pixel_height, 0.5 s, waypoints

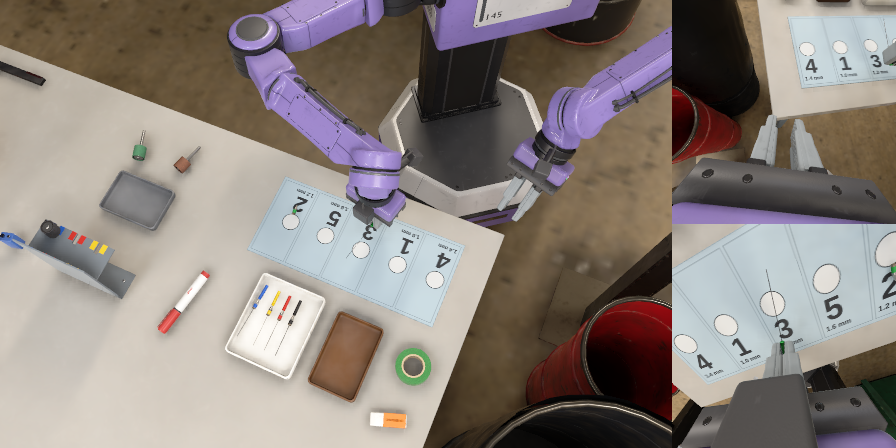R -7 1111 460, -1 100 1, -79 -1 61, 4. L 239 1092 465, -40 80 -45, -74 0 67, 22. Camera 1152, -7 92 38, 100 7 0

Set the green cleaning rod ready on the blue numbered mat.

R440237043498515499496 L511207061
